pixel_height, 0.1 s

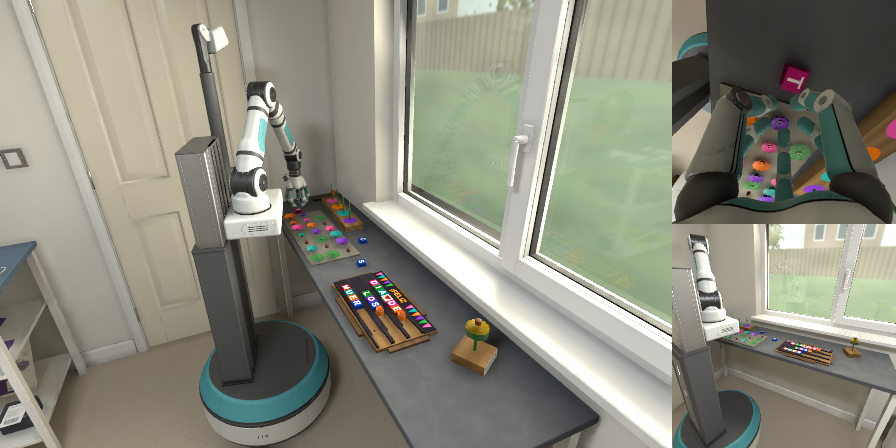R -233 715 1802, 1 100 -4, 97 -2 -24, 35, tips 0 -26 146, 25 -8 147, 15 20 146, -15 21 147, -24 -8 147. Base. Camera 776, -2 42 91, 100 6 0

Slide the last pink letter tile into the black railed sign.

R296203049501500501499t500500500i500500499m500500500r500500499l500500500 B500500500
